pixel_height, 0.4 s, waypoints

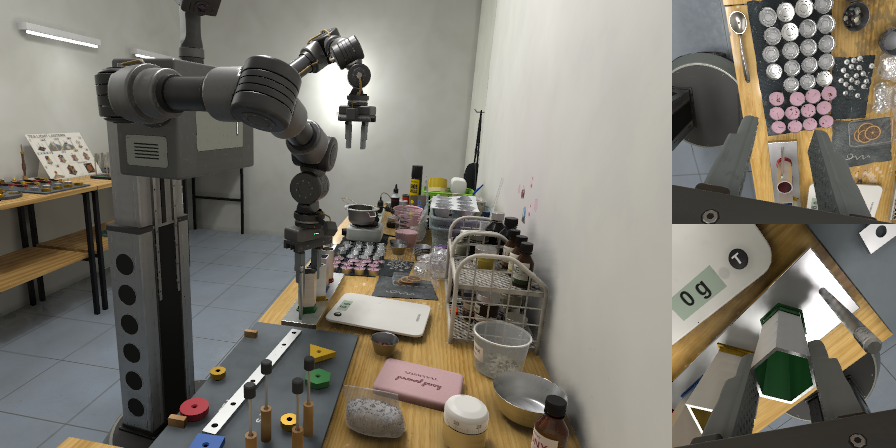R -52 363 975, 0 100 0, -67 0 -75, 37. L 66 91 1444, 0 100 0, 87 0 -49, 40. Base. Camera 461, 1 24 97, 100 -4 0

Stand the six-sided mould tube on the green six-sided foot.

R307276094500500500463 B500500500
